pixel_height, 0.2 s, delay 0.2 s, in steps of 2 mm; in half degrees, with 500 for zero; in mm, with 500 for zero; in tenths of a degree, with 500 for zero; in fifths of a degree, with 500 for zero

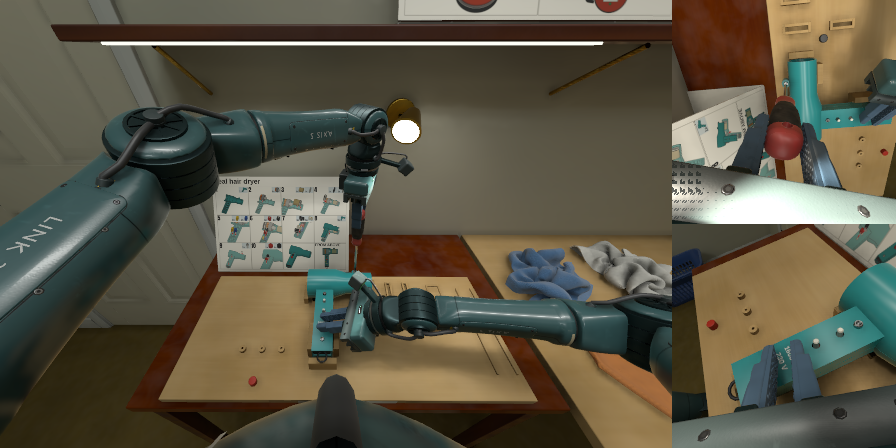R -25 476 258, -79 57 22, 26 0 96, 14. L 53 314 425, 0 100 0, -32 0 -95, 31. Base. Head 0 38. Camera 1290, 0 61 79, 100 0 0

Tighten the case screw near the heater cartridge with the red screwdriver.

R324321407500500500500 L358219485500524500469
